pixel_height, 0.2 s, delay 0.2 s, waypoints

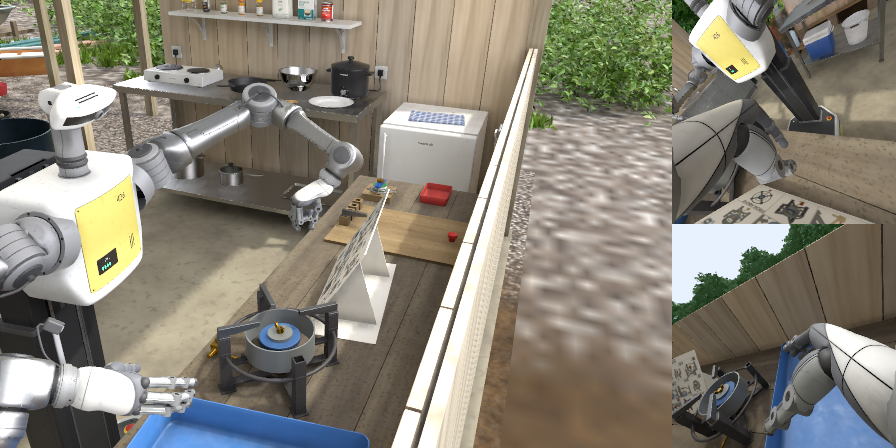R -285 682 750, 39 50 77, 89 0 -45, 104, tips 9 -10 133, 25 113 135, 7 113 135, -11 113 131. L -70 726 1426, -2 100 0, 92 2 38, 11, tips 15 -31 134, 16 -70 135, 7 -46 80, -11 -43 71. Base. Camera 933, 1 45 89, 100 -3 0

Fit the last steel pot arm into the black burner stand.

R161375251500499500499t500500500i500500500m500500500r500500500 L315217186502564499500t500500500i500500500m500500499r500500499 B500500500
